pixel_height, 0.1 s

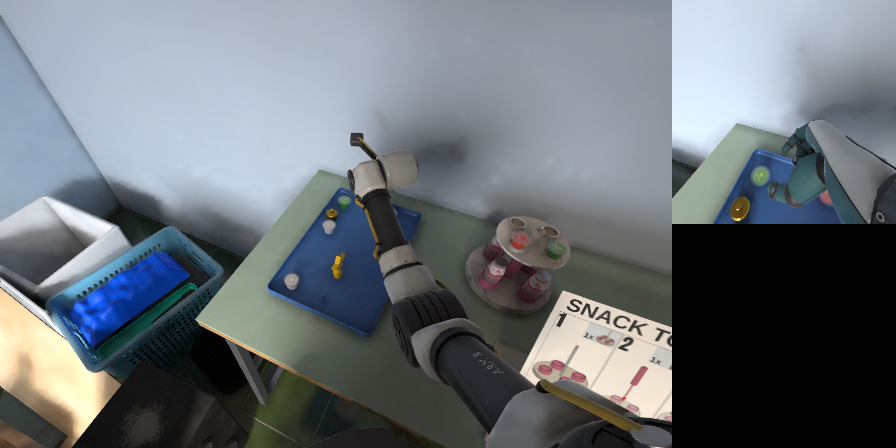R 75 550 667, -47 85 24, 44 -1 90, 29, tips 15 16 124, 15 78 125, 6 43 74, -10 40 66, -21 39 59. Base. Head -20 43. Camera 655, 1 73 69, 100 -2 0

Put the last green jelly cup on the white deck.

R354188082496488491501t500500500i500500500m500500500r500500500l500500500 B500500500
